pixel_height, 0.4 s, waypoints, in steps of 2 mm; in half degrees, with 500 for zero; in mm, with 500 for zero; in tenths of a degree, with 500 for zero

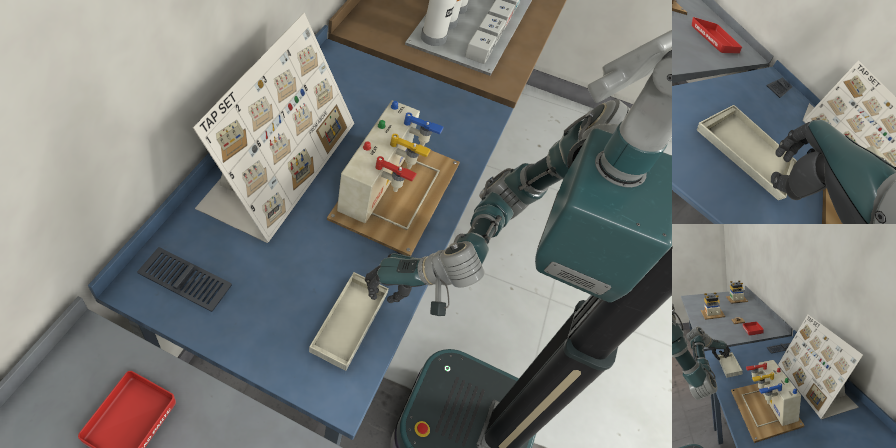R 184 1139 653, -15 99 4, -94 -16 31, 22, tips 15 28 125, 24 65 126, 6 66 126, -10 40 66, -21 39 60. Base. Camera 2042, 5 80 59, 100 -7 0

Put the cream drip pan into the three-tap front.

R370315438501519502499t500500500i500500500m500500500r500500500l500500500 B500500500
